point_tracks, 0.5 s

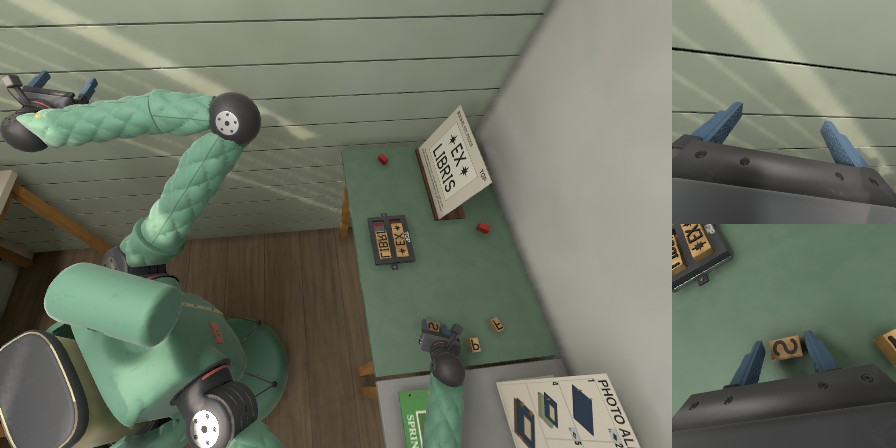R 322 335 1030, 13 -25 96, 97 22 -7, 56. L -725 -392 851, 3 -85 52, 99 10 11, 110. Base. Camera 1947, 4 -46 -89
0: (440.2, 348.1, 0.915)
1: (421.6, 322.2, 1.033)
2: (444.6, 327.9, 1.027)
10: (45.2, 107.7, 0.788)
11: (93.7, 82.3, 0.858)
12: (42.0, 74.9, 0.844)
base: (0.000, 0.000, 0.000)

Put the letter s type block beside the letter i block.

0: (439.8, 348.3, 0.917)
1: (427.4, 323.9, 1.033)
2: (438.2, 326.5, 1.031)
10: (44.7, 107.9, 0.787)
11: (93.3, 82.3, 0.857)
12: (41.5, 75.1, 0.843)
